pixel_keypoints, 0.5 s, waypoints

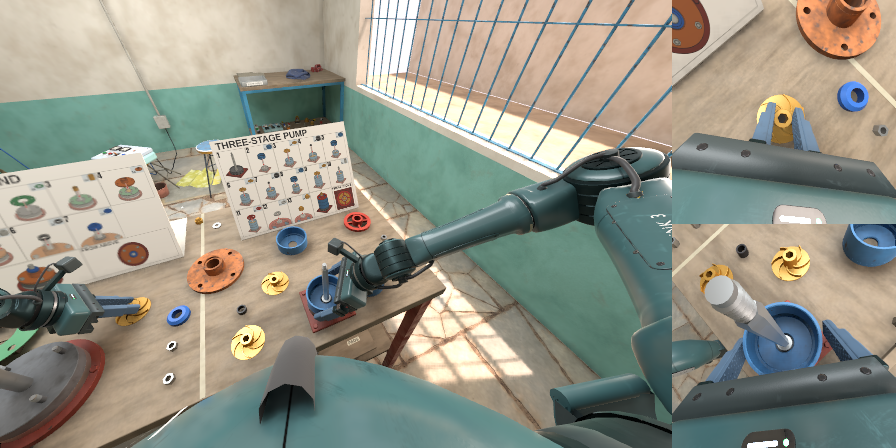R -24 164 530, -62 48 62, 17 -69 71, 102. L -491 193 531, 32 28 91, 83 39 -41, 24. Base. Camera 530, 0 -73 -68

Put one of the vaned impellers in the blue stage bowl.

R538551425493624424503548445 L214602421297610436291597432
